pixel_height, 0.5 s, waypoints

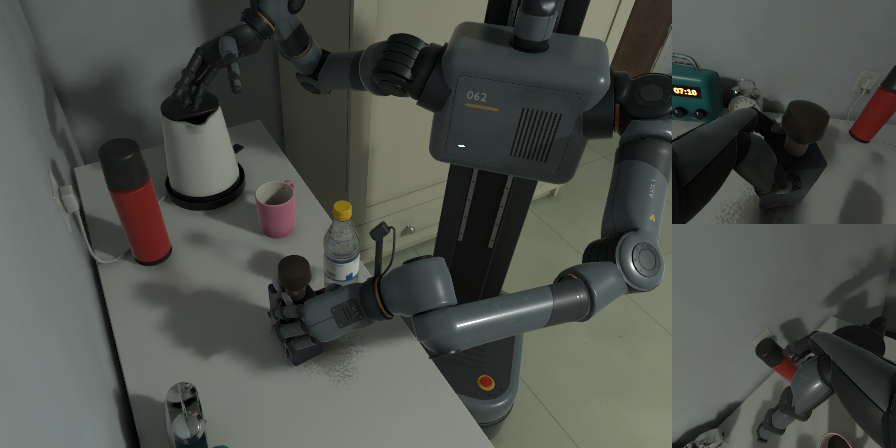R -218 481 830, -13 49 -86, -89 32 32, 96, tips 17 -13 122, 29 106 124, 6 107 125, -18 107 121. L -54 692 531, -45 68 57, 78 0 62, 58, tips 16 -14 124, 27 -91 128, 6 -86 124, -16 -89 121. Camera 809, 0 69 72, 100 0 0

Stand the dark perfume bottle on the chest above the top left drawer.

R208090328 L332314151500491500482t504458487i500513500m500515498r500506500
